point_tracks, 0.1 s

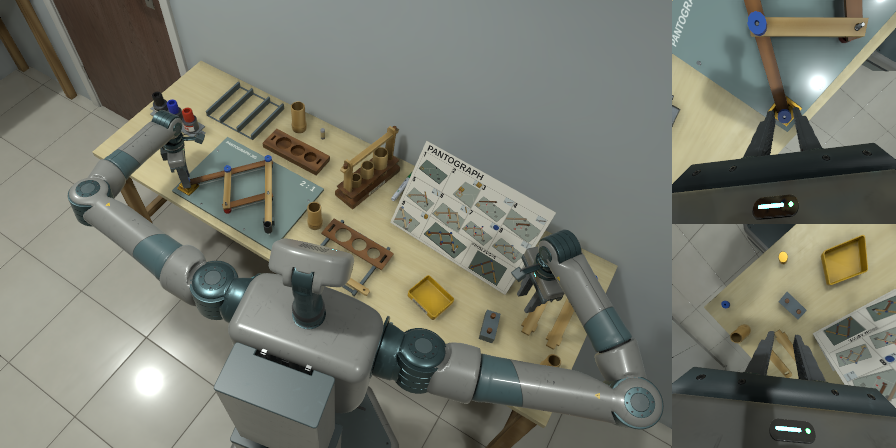R 492 198 1469, 0 55 83, -21 -81 54, 36. L -494 -147 1874, -1 55 83, 22 81 -54, 34. Base. Camera 1534, 0 -55 -83
0: (539.5, 277.5, 1.369)
1: (529.8, 309.2, 1.454)
2: (521.3, 289.9, 1.484)
10: (176.7, 154.7, 1.774)
11: (185.5, 184.8, 1.859)
12: (184.3, 172.1, 1.888)
base: (0.000, 0.000, 0.000)

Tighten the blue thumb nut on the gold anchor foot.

0: (539.6, 277.5, 1.369)
1: (529.8, 309.2, 1.454)
2: (521.3, 289.9, 1.484)
10: (176.6, 154.9, 1.774)
11: (185.5, 185.0, 1.859)
12: (184.1, 172.4, 1.888)
